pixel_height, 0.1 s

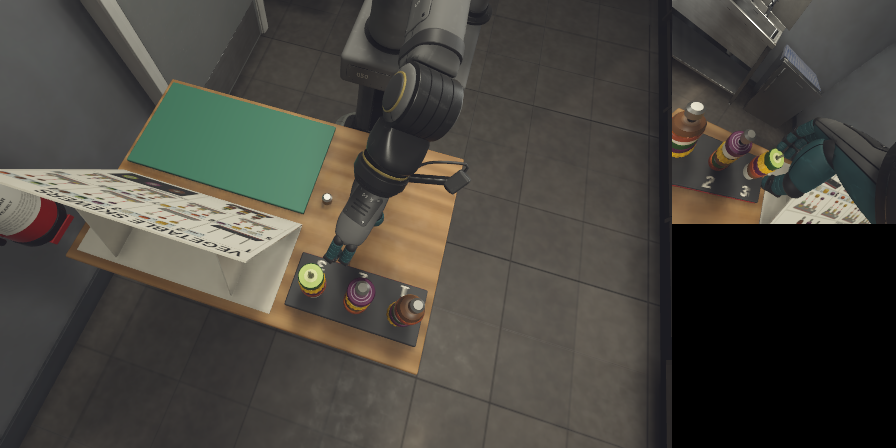R 33 472 142, 0 100 -1, -63 -1 -78, 36, tips 13 15 105, 18 64 105, 3 64 105. Base. Camera 690, 1 94 34, 100 -1 0

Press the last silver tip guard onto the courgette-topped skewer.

R341203212501522500501t500500500i500500500m500500500 B500500500
